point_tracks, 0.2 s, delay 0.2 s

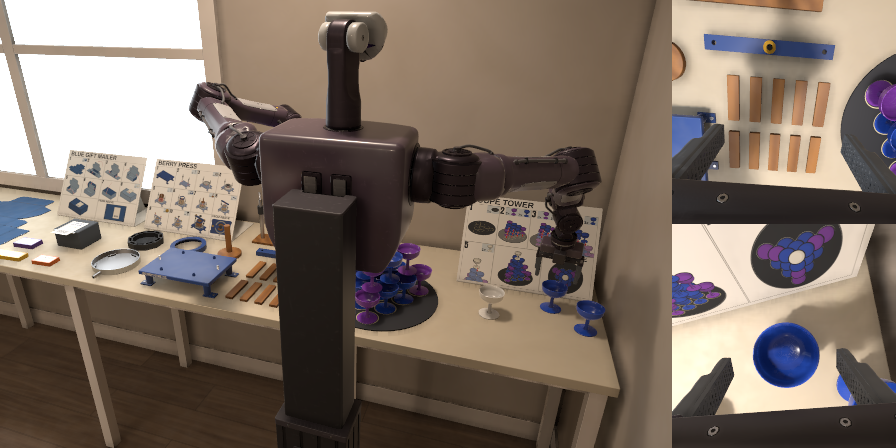R 665 154 1508, 10 82 57, 88 20 -44, 96. L -162 -75 1674, 0 91 41, 94 13 -30, 110. Base. Camera 877, -1 -91 -41
0: (561.6, 242.5, 1.440)
1: (535.1, 269.5, 1.534)
2: (576.5, 278.8, 1.482)
10: (284.9, 166.1, 1.625)
11: (304.5, 202.8, 1.654)
12: (268.9, 198.2, 1.693)
base: (0.000, 0.000, 0.000)

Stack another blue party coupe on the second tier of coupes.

0: (560.8, 247.4, 1.447)
1: (534.5, 274.0, 1.541)
2: (575.7, 283.4, 1.489)
10: (284.8, 166.1, 1.625)
11: (304.5, 202.8, 1.654)
12: (268.9, 198.3, 1.693)
